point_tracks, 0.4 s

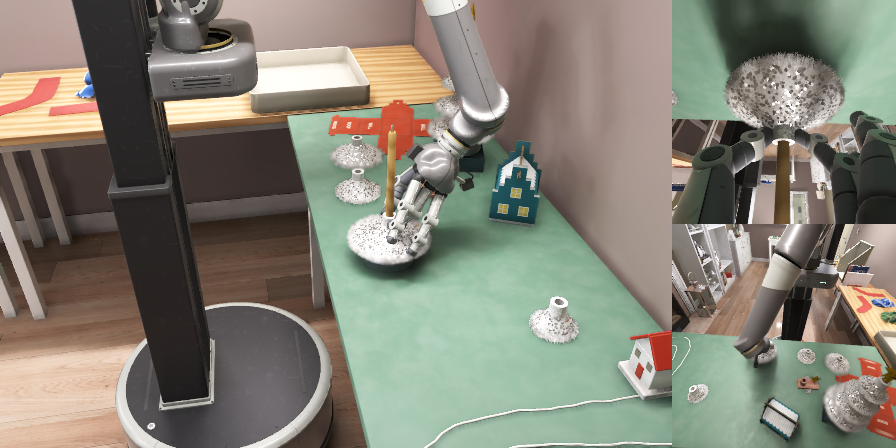R 118 -18 1268, -59 72 36, 15 53 -83, 24, tips 0 -25 175, 30 95 177, 0 22 178, -30 105 172. Camera 793, -2 -83 -55
0: (429.5, 170.2, 1.225)
1: (389.6, 208.6, 1.287)
2: (394.5, 219.8, 1.250)
3: (0.000, -0.025, 0.175)
4: (0.030, 0.095, 0.177)
5: (0.000, 0.022, 0.178)
6: (-0.030, 0.105, 0.172)

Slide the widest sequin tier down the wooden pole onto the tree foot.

0: (429.4, 169.7, 1.225)
1: (389.7, 208.4, 1.286)
2: (394.5, 219.3, 1.250)
4: (0.030, 0.094, 0.177)
6: (-0.030, 0.106, 0.172)
